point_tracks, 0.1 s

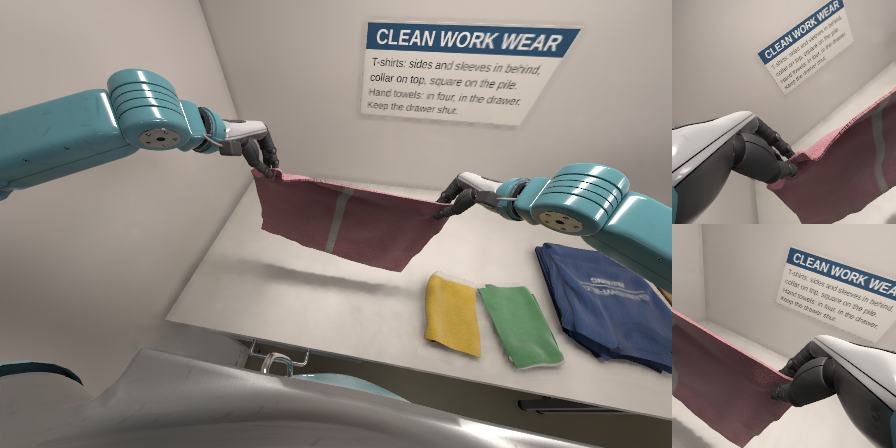R 221 -28 485, -39 47 79, 15 -82 56, 0, tips 13 38 125, 22 49 125, 3 49 126. L -139 -117 476, 21 53 82, -28 84 -47, 1, tips 13 -38 125, 22 -53 126, 0 -55 126. Base. Head 10 50. Camera 1532, 0 -64 -77
0: (489.0, 174.4, 0.390)
1: (437.7, 213.6, 0.480)
2: (436.7, 206.4, 0.491)
3: (0.013, 0.038, 0.125)
4: (0.022, 0.049, 0.125)
5: (0.003, 0.049, 0.126)
10: (237.2, 115.8, 0.377)
11: (267.3, 171.6, 0.471)
12: (271.5, 164.3, 0.481)
13: (0.013, -0.038, 0.125)
14: (0.022, -0.053, 0.126)
15: (0.000, -0.055, 0.126)
base: (0.000, 0.000, 0.000)
head: (0.176, 0.873)

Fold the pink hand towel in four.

0: (492.5, 162.1, 0.363)
1: (443.2, 207.5, 0.457)
2: (442.3, 199.7, 0.468)
3: (0.021, 0.078, 0.104)
4: (0.018, 0.024, 0.111)
5: (0.005, 0.034, 0.117)
10: (234.9, 130.9, 0.402)
11: (265.8, 181.9, 0.492)
12: (269.1, 175.3, 0.502)
13: (0.020, -0.078, 0.104)
14: (0.018, -0.026, 0.112)
15: (0.005, -0.040, 0.118)
